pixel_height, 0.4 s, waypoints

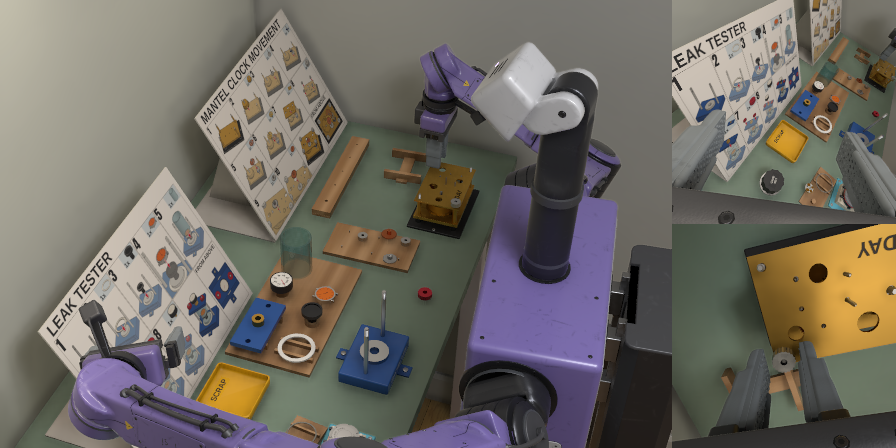R 195 1376 1782, 0 100 0, -37 0 -93, 27. L -269 1117 1032, 2 50 87, 98 -16 7, 94. Base. Camera 1461, 0 66 75, 100 0 0

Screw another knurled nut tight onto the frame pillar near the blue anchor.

R435154087500388500500 L140344343
